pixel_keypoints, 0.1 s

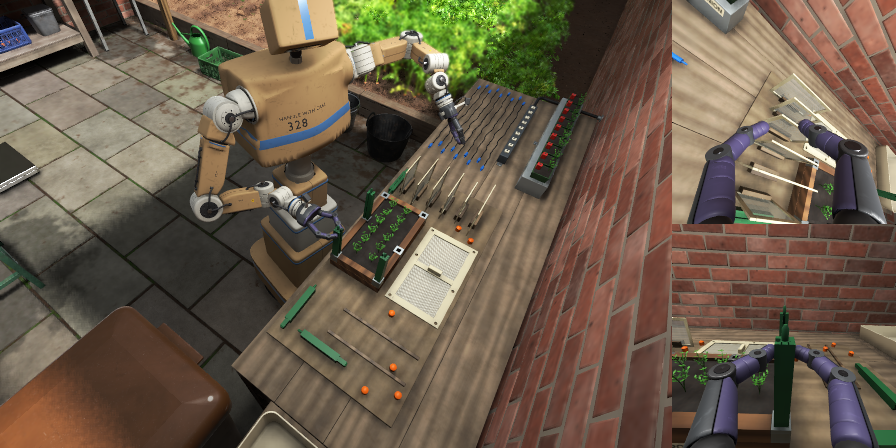R 3 24 1090, 82 48 -32, -57 63 -52, 16, tips 0 -16 145, 0 17 146. L 484 -323 1326, 45 88 17, -9 23 -97, 34, tips 0 25 146, 0 -25 147. Base. Camera 1073, 4 -61 -79

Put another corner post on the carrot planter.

R470484500504503502496517498t500496500i500504500 L611333492620378505617379490t500490497i500516495 B500500500
